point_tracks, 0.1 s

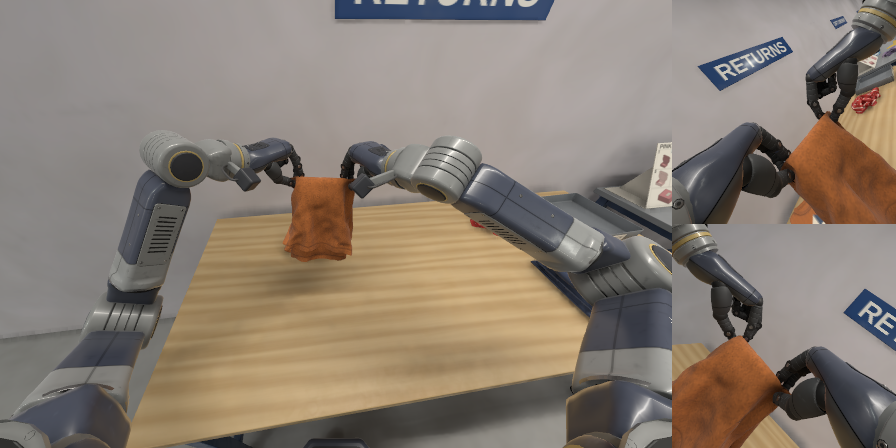R 34 -95 505, -25 34 91, -40 -89 23, 2, tips 16 38 124, 27 56 126, 8 55 128, -10 43 56, -22 42 51. L -92 -103 513, 32 38 87, -52 83 -17, 1, tips 15 -37 124, 25 -54 126, 6 -53 126, -10 -43 56, -22 -42 51. Base. Head 0 40. Camera 1465, 0 -76 -65
0: (371.2, 145.8, 0.396)
1: (352.3, 185.0, 0.502)
2: (348.1, 176.6, 0.507)
3: (0.016, 0.038, 0.124)
4: (0.027, 0.056, 0.126)
5: (0.008, 0.055, 0.128)
6: (-0.010, 0.043, 0.056)
7: (-0.022, 0.042, 0.051)
10: (263.5, 141.6, 0.409)
11: (292.3, 181.8, 0.511)
12: (297.4, 174.5, 0.515)
13: (0.015, -0.037, 0.124)
14: (0.025, -0.054, 0.126)
15: (0.006, -0.053, 0.126)
16: (-0.010, -0.043, 0.056)
17: (-0.022, -0.042, 0.051)
base: (0.000, 0.000, 0.000)
head: (-0.001, 0.701)

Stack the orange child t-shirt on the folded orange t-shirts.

0: (370.7, 145.6, 0.397)
1: (351.7, 184.4, 0.503)
2: (348.0, 176.9, 0.508)
3: (0.021, 0.079, 0.101)
4: (0.019, 0.035, 0.116)
5: (0.003, 0.028, 0.112)
6: (-0.010, 0.044, 0.056)
7: (-0.021, 0.041, 0.051)
10: (262.9, 141.5, 0.409)
11: (291.9, 181.5, 0.512)
12: (296.7, 174.5, 0.515)
13: (0.021, -0.078, 0.101)
14: (0.018, -0.030, 0.115)
15: (0.004, -0.032, 0.112)
17: (-0.021, -0.041, 0.051)
base: (0.040, 0.026, -0.041)
